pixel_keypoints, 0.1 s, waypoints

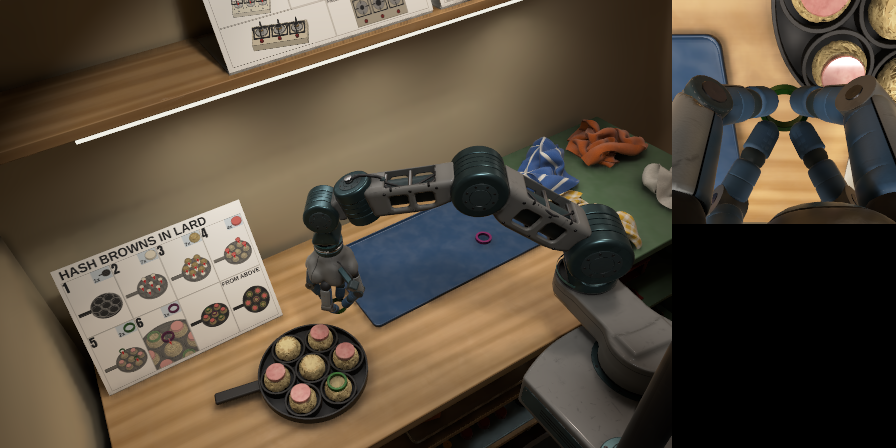R 2 167 1197, 10 75 66, -95 -12 29, 20, tips 0 -19 158, 20 0 158, 0 20 158, -19 0 158. Base. Camera 1024, -9 -75 -66

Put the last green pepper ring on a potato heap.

R460573484474631487462628483t500506497i491500496m500492497r509500496
